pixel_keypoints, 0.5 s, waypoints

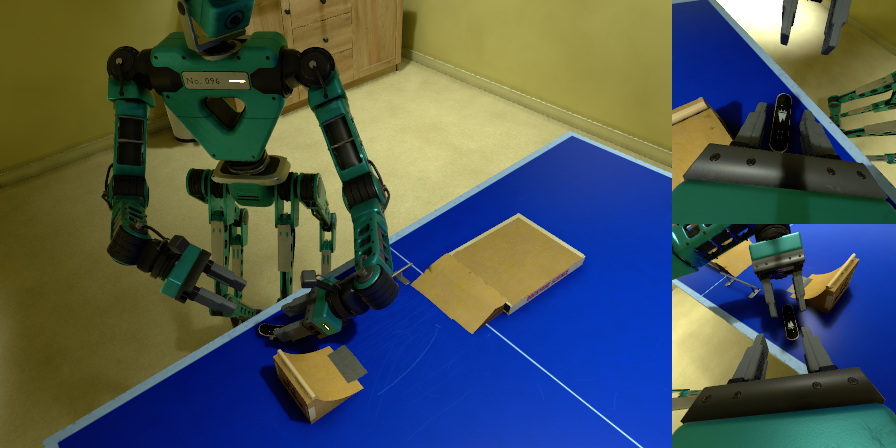R -194 136 899, 85 47 21, -18 65 -74, 48. L -94 188 907, -78 39 49, 14 -66 74, 48. Camera 1540, -5 -75 -66

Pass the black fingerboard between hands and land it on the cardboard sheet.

R360591500422611506413654507 L511574426461586433453630429
